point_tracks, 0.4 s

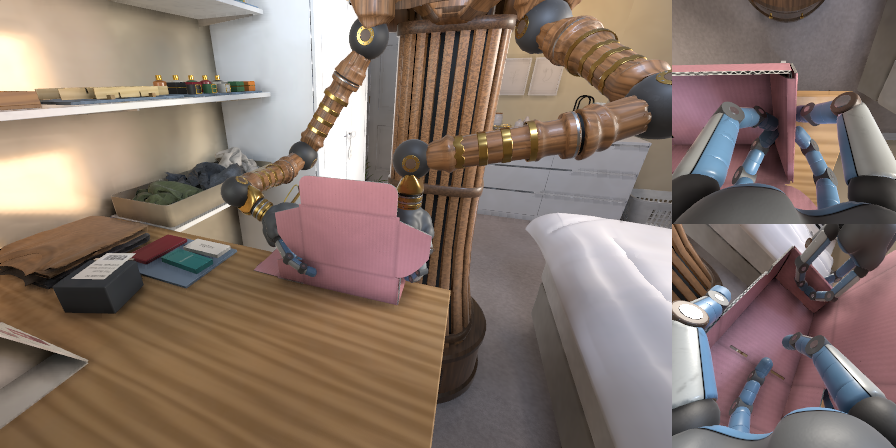R -36 76 821, 82 58 -3, -37 47 -80, 167, tips 0 -103 179, 10 0 179, 6 83 181, -41 1 175. L 158 121 766, 0 91 42, 92 -16 35, 26, tips 0 28 171, 17 -7 167, 6 -18 167, -22 7 168. Base. Camera 1235, -1 -91 -42
0: (284.8, 225.4, 0.826)
1: (334.6, 233.9, 0.896)
2: (305.8, 272.9, 0.747)
3: (0.000, -0.103, 0.179)
4: (0.010, 0.000, 0.179)
5: (0.006, 0.083, 0.181)
6: (-0.041, 0.001, 0.175)
10: (403.9, 228.4, 0.715)
11: (407.1, 270.1, 0.774)
12: (391.1, 274.2, 0.758)
13: (0.000, 0.028, 0.171)
14: (0.017, -0.007, 0.167)
15: (0.006, -0.018, 0.167)
16: (-0.022, 0.007, 0.168)
base: (0.000, 0.000, 0.000)

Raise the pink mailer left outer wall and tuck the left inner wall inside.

0: (284.9, 227.9, 0.828)
1: (334.8, 235.7, 0.896)
2: (306.6, 274.6, 0.749)
3: (0.000, -0.095, 0.179)
5: (-0.004, 0.090, 0.177)
6: (-0.054, -0.001, 0.177)
10: (405.0, 224.3, 0.715)
11: (406.1, 266.8, 0.771)
12: (395.7, 269.7, 0.760)
13: (0.000, 0.023, 0.169)
14: (0.005, 0.000, 0.161)
15: (0.000, -0.006, 0.162)
16: (-0.012, 0.000, 0.163)
